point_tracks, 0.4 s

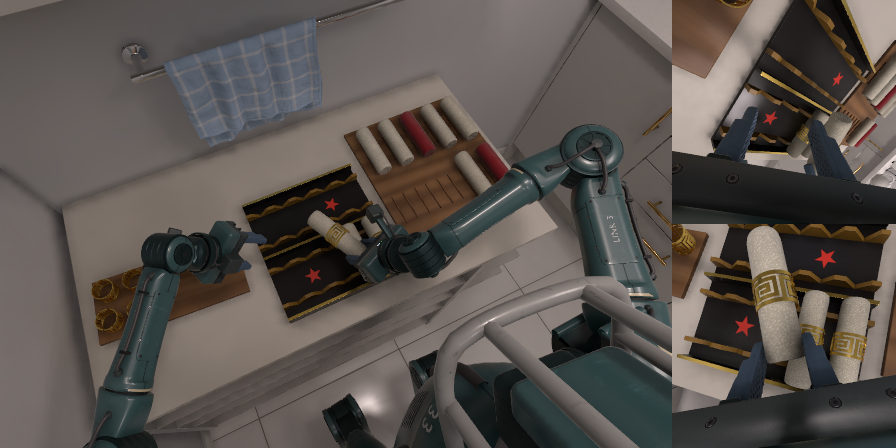R 49 58 837, -44 4 90, 65 -68 34, 37. L -172 58 814, 45 6 89, 53 -82 -21, 55. Base. Camera 893, 0 -44 -90
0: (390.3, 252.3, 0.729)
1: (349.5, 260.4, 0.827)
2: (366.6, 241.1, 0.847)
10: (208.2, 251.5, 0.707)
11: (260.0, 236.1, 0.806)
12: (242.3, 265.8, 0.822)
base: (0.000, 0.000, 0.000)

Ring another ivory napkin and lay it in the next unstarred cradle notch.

0: (375.9, 275.5, 0.724)
1: (342.7, 270.9, 0.831)
2: (360.8, 259.4, 0.843)
10: (178.2, 273.1, 0.693)
11: (223.6, 254.7, 0.807)
12: (199.8, 281.3, 0.815)
